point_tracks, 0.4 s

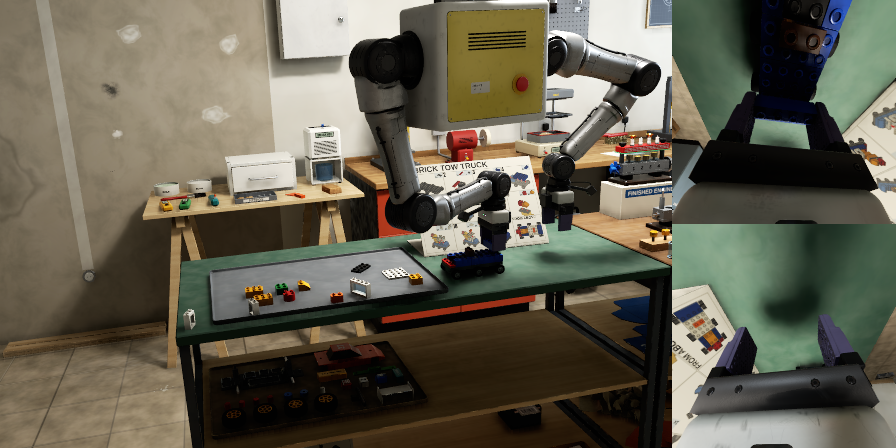R 662 -3 1849, 6 96 26, 22 24 -95, 77. L 452 55 1771, 6 97 25, -21 -24 95, 63. Camera 1436, -6 -96 -26
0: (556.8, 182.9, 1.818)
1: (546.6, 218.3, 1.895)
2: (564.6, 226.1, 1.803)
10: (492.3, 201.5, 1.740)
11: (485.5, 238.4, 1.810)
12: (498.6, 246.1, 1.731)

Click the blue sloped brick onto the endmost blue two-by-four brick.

10: (491.7, 204.3, 1.740)
11: (485.6, 241.3, 1.806)
12: (497.4, 248.3, 1.737)
